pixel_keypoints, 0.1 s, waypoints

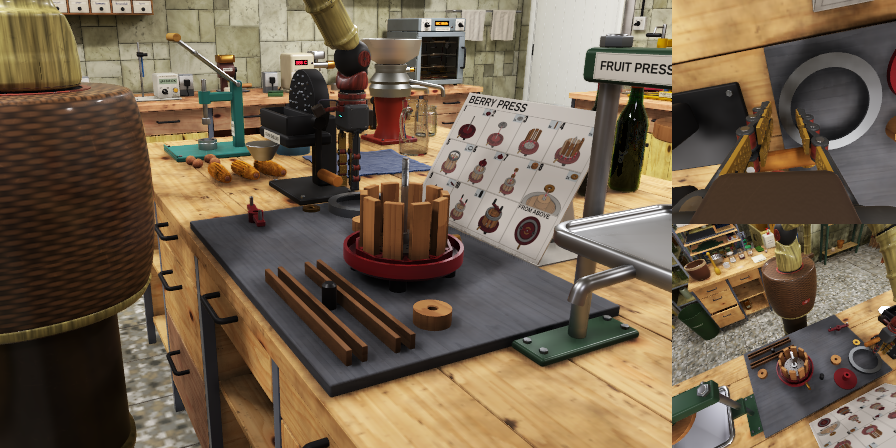R 36 -105 1434, 0 95 31, 32 29 -90, 34. Base. Camera 1234, 0 -95 -31

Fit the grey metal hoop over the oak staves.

R515357499 B500500500
